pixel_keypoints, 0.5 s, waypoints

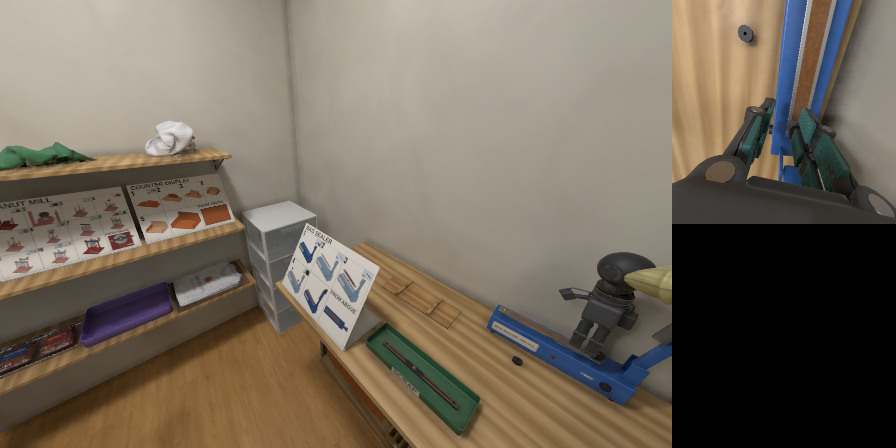R 685 319 611, 6 91 40, 85 -26 46, 33. Camera 688, 0 -90 -43

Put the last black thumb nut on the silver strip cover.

R712623551694679543700661556
